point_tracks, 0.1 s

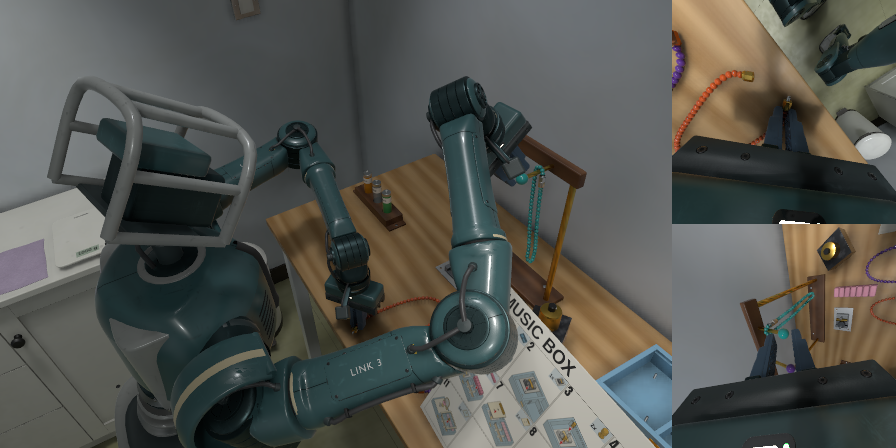R 290 -86 838, 61 35 71, -61 77 15, 22. L 46 207 1094, 10 75 65, -88 -24 41, 6. Base. Camera 1690, -11 -75 -65
0: (483.4, 135.4, 0.753)
1: (522.3, 159.8, 0.835)
2: (505.0, 180.4, 0.841)
10: (352.5, 282.8, 1.015)
11: (351.4, 319.0, 1.099)
12: (362.6, 322.9, 1.088)
base: (0.000, 0.000, 0.000)

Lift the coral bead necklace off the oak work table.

0: (455.7, 158.3, 0.755)
1: (491.0, 183.4, 0.844)
2: (474.6, 203.7, 0.846)
10: (353.4, 275.7, 1.006)
11: (351.8, 313.2, 1.089)
12: (360.7, 315.7, 1.083)
